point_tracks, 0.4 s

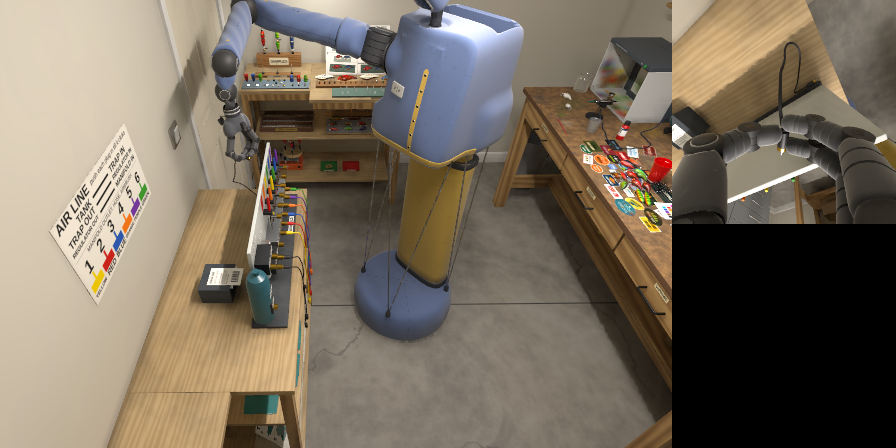R -349 -257 1644, 13 78 61, 58 -56 59, 1, tips 0 -14 159, 15 6 160, -15 13 161. Base. Camera 2076, 0 -73 -69
0: (236.2, 128.0, 1.570)
1: (242.7, 157.8, 1.638)
2: (246.6, 155.2, 1.650)
3: (0.000, -0.014, 0.159)
4: (0.015, 0.006, 0.160)
5: (-0.015, 0.013, 0.161)
base: (0.000, 0.000, 0.000)

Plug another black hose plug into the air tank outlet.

0: (228.2, 101.5, 1.499)
1: (232.0, 133.9, 1.566)
2: (237.4, 132.9, 1.571)
3: (0.000, 0.005, 0.146)
4: (0.015, -0.008, 0.151)
5: (-0.015, -0.005, 0.151)
